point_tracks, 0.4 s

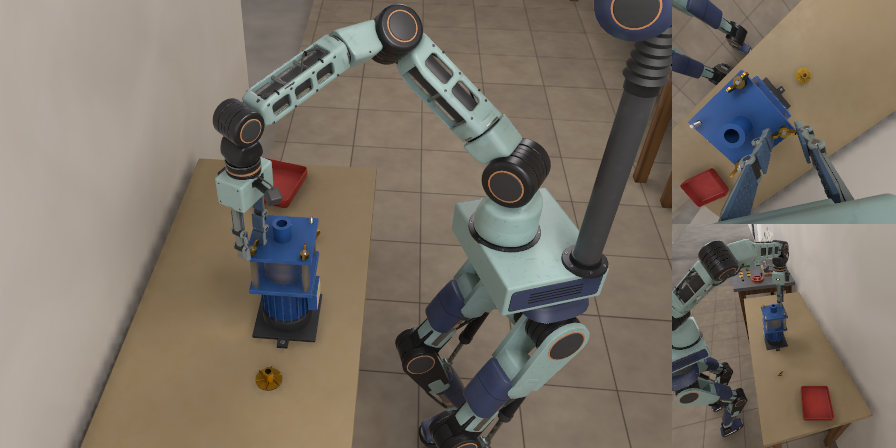R -165 36 1371, 0 74 67, -51 58 -64, 40. Base. Camera 1212, 0 -75 -66
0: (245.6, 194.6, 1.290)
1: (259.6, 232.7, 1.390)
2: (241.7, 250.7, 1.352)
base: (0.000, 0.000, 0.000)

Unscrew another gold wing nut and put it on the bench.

0: (244.7, 193.6, 1.286)
1: (248.1, 232.5, 1.384)
2: (253.0, 249.1, 1.349)
